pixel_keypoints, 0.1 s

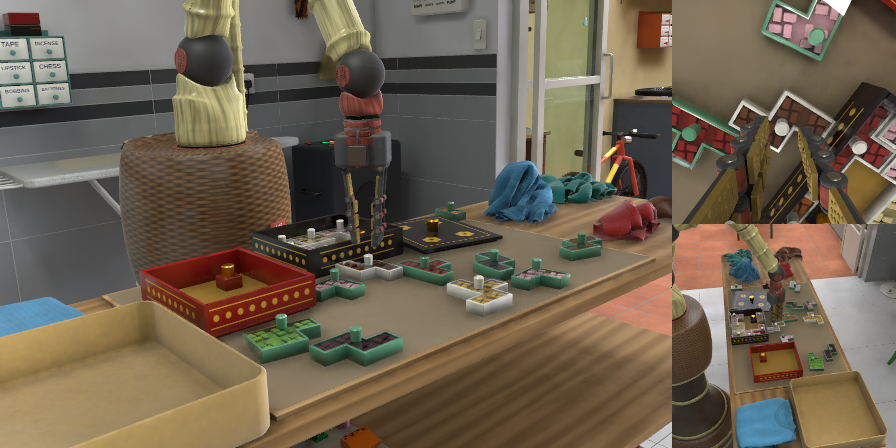R 54 15 1215, 5 97 25, -96 -2 27, 27. Base. Camera 398, -4 -97 -24

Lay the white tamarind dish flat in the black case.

R527415500542514500516513500
